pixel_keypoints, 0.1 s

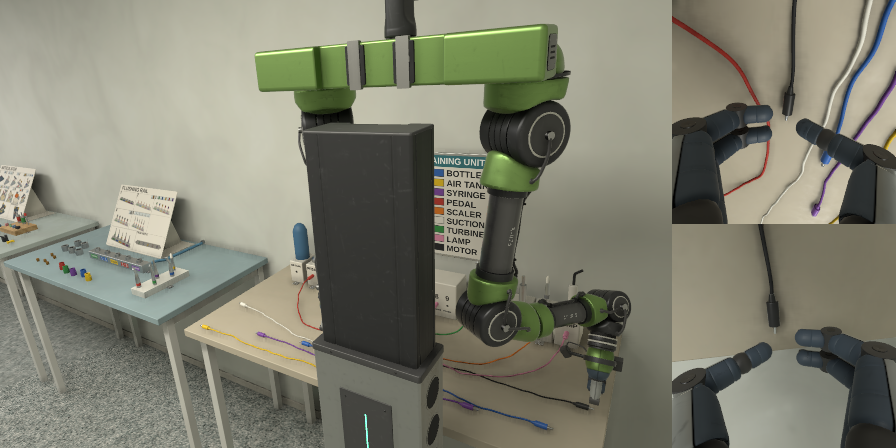R 631 421 1145, 14 89 43, 50 -44 75, 22, tips 0 -20 130, 12 19 130, -12 19 131. L -1 338 1520, 13 89 43, -51 43 -74, 22, tips 0 20 129, 12 -19 130, -12 -18 131. Base. Camera 866, -8 -94 -33

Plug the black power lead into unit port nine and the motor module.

R760698501754765499756744503t500500500i500500500m500500500 L493608502494661499502647504t500501501i500500500m500500500 B500500500
